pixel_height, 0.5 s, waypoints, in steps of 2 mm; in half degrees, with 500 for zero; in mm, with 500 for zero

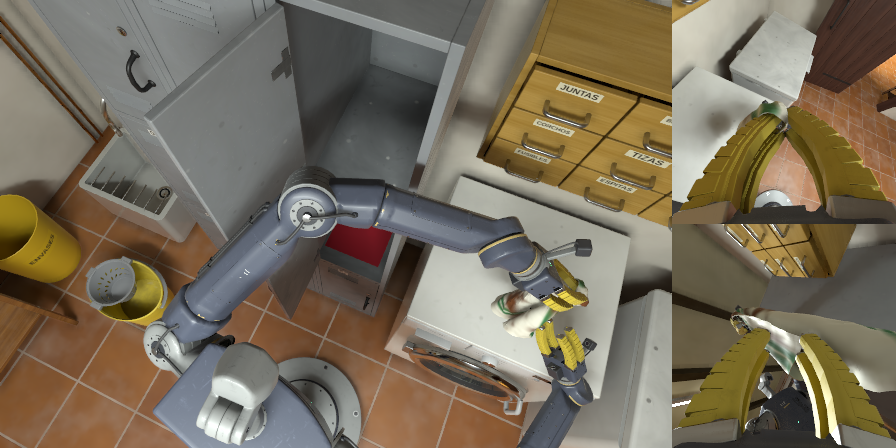R 536 1125 194, -40 -71 58, -46 71 54, 36. L 465 870 210, 76 58 -28, -3 -40 -92, 0. Camera 2229, -1 92 39, 100 1 0

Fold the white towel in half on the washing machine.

R553327552499500502498 L573297680500500500501
